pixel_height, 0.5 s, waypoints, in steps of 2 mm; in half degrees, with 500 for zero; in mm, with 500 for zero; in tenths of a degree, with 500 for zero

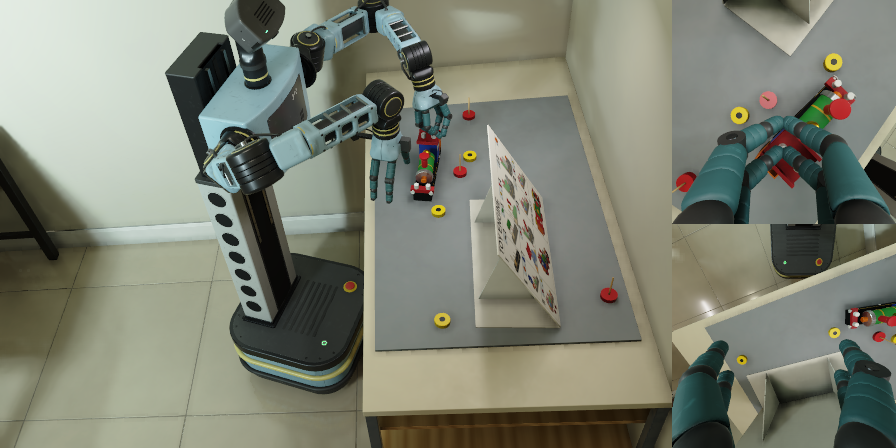R -17 1137 1211, 0 100 0, 37 0 93, 112, tips 19 -66 131, 19 66 131, -19 66 131, -19 -66 131. L 117 1287 1533, 19 94 -28, -85 1 -53, 0, tips 19 5 132, 19 -7 132, -19 -7 131, -19 5 130. Base. Camera 2213, -9 72 68, 99 13 0

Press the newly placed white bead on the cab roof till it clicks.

R390176538500500500500 L437135456500500500501t500496498i500507497m500504498r500497499
